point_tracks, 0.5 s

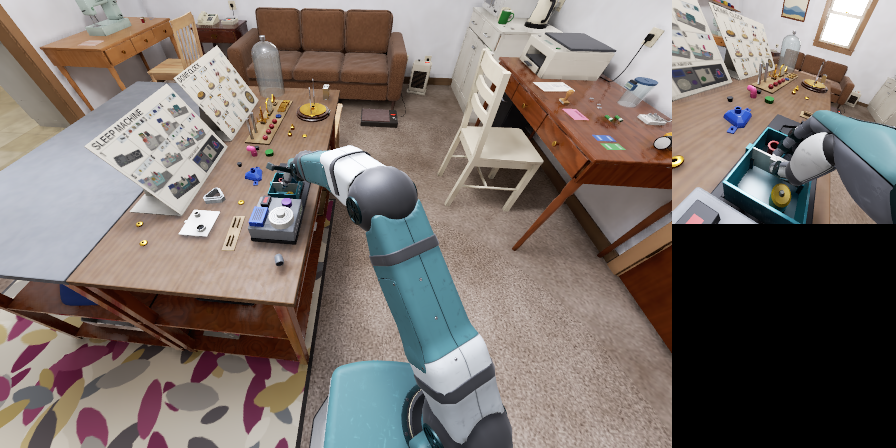R -176 -141 886, -46 52 72, 7 -79 61, 5, tips 15 37 124, 22 56 126, 4 56 126. Base. Head 7 50. Camera 653, 0 -65 -76
0: (296.3, 158.0, 0.800)
1: (283.6, 184.8, 0.879)
2: (284.9, 179.9, 0.894)
3: (0.015, 0.037, 0.124)
4: (0.022, 0.056, 0.126)
5: (0.004, 0.056, 0.126)
base: (0.000, 0.000, 0.000)
head: (0.118, 0.865)

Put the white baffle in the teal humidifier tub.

0: (296.4, 159.4, 0.804)
1: (283.9, 185.5, 0.884)
2: (285.0, 181.5, 0.896)
3: (0.016, 0.046, 0.121)
4: (0.021, 0.050, 0.124)
5: (0.004, 0.052, 0.124)
head: (0.120, 0.865)
